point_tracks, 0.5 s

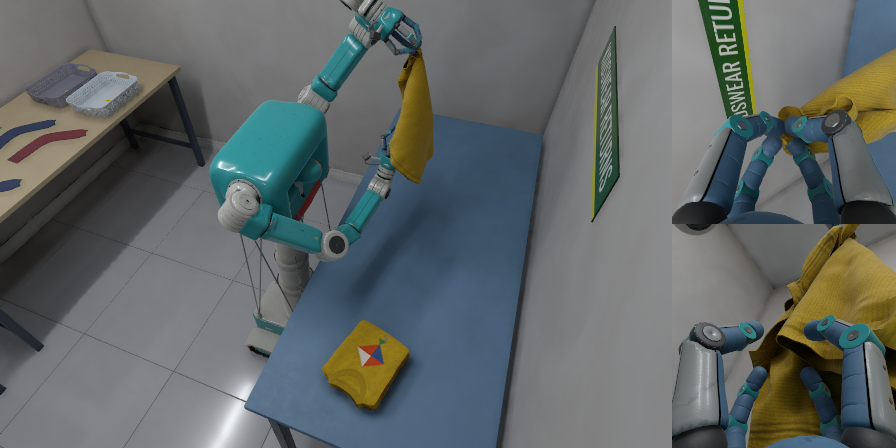R 215 -299 1443, 30 -84 -46, 80 48 -36, 49, tips 0 -31 123, 31 0 123, 0 31 123, -31 0 123. L 214 -474 1179, 79 59 20, -61 78 13, 5, tips 0 10 119, 6 0 119, 0 -9 119, -7 0 119. Base. Camera 1383, -4 -66 -75
0: (387.4, 164.8, 1.498)
1: (391.4, 127.7, 1.455)
2: (409.4, 136.4, 1.430)
3: (0.000, -0.031, 0.123)
4: (0.031, 0.000, 0.123)
5: (0.000, 0.031, 0.123)
6: (-0.031, 0.000, 0.123)
10: (380.7, 16.3, 1.155)
11: (411.9, 50.6, 1.180)
12: (417.8, 42.8, 1.177)
13: (0.000, 0.010, 0.119)
14: (0.006, 0.000, 0.119)
15: (0.000, -0.009, 0.119)
16: (-0.007, 0.000, 0.119)
base: (0.000, 0.000, 0.000)

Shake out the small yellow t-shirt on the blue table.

0: (388.3, 156.1, 1.472)
1: (392.4, 118.1, 1.429)
2: (410.8, 126.7, 1.404)
10: (380.5, 16.3, 1.155)
11: (412.3, 49.7, 1.180)
12: (417.0, 43.5, 1.177)
13: (0.000, -0.011, 0.103)
14: (-0.022, 0.000, 0.092)
15: (0.000, 0.021, 0.092)
16: (0.023, 0.000, 0.090)
